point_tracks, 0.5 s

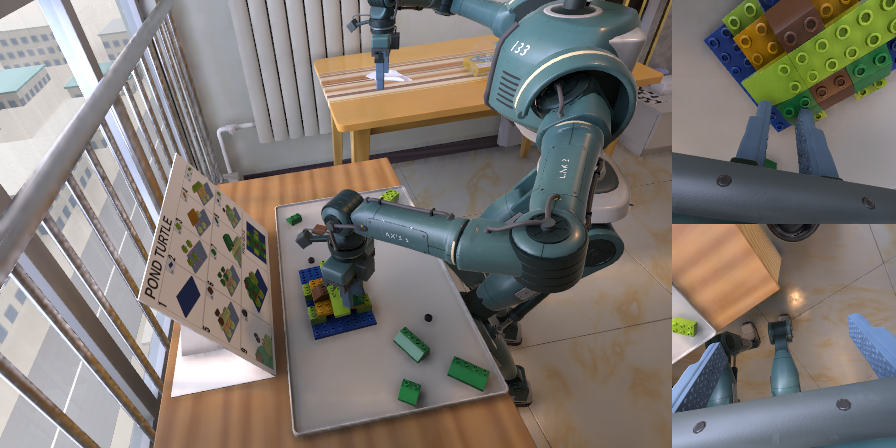R 132 -416 1174, 8 76 64, 19 -64 74, 110. L 32 141 816, 8 77 64, 54 -57 62, 23. Base. Camera 700, -8 -76 -64
0: (381.4, 30.3, 1.097)
1: (379.2, 84.6, 1.126)
2: (384.3, 67.0, 1.222)
10: (347.4, 250.6, 0.740)
11: (356.8, 287.5, 0.830)
12: (345.5, 302.5, 0.803)
base: (0.000, 0.000, 0.000)

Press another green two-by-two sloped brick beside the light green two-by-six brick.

10: (358.4, 256.5, 0.693)
11: (364.8, 294.0, 0.785)
12: (358.2, 311.8, 0.755)
